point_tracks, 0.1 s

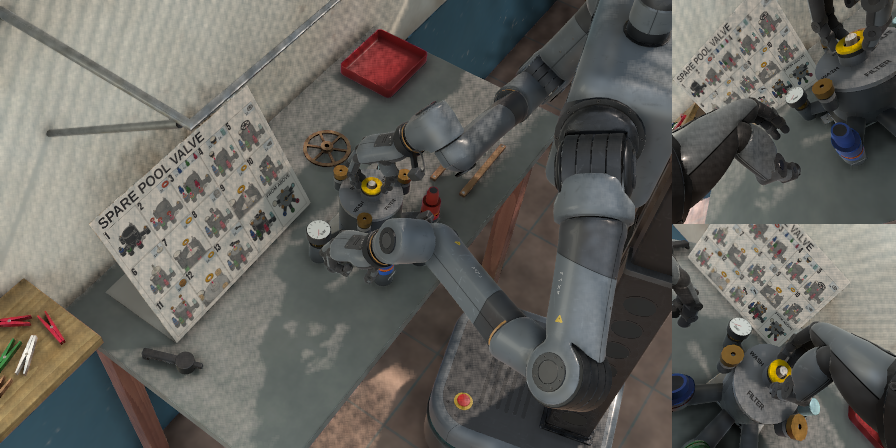R 70 -79 1620, -2 59 81, -93 -31 21, 34, tips 17 21 123, 26 72 125, 6 71 124, -13 42 57. L 32 84 1547, 0 59 81, 85 43 -31, 50, tips 17 -14 123, 27 -80 125, 6 -80 125, -13 -40 66. Camera 1407, 0 -59 -80
0: (374.1, 141.4, 1.524)
1: (383.7, 186.6, 1.615)
2: (357.9, 178.4, 1.626)
3: (0.017, 0.021, 0.123)
4: (0.026, 0.072, 0.125)
5: (0.006, 0.071, 0.124)
6: (-0.013, 0.042, 0.057)
10: (353.4, 231.0, 1.450)
11: (368.3, 276.4, 1.536)
12: (336.4, 259.9, 1.558)
13: (0.017, -0.014, 0.123)
14: (0.027, -0.080, 0.125)
15: (0.006, -0.080, 0.125)
16: (-0.013, -0.040, 0.066)

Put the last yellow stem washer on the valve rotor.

0: (373.9, 142.8, 1.527)
1: (380.1, 186.7, 1.619)
2: (361.2, 180.8, 1.627)
3: (0.018, 0.031, 0.121)
4: (0.025, 0.065, 0.124)
5: (0.006, 0.066, 0.123)
6: (-0.013, 0.041, 0.058)
10: (353.3, 231.0, 1.450)
11: (368.4, 276.5, 1.536)
12: (336.2, 259.8, 1.558)
13: (0.017, -0.013, 0.124)
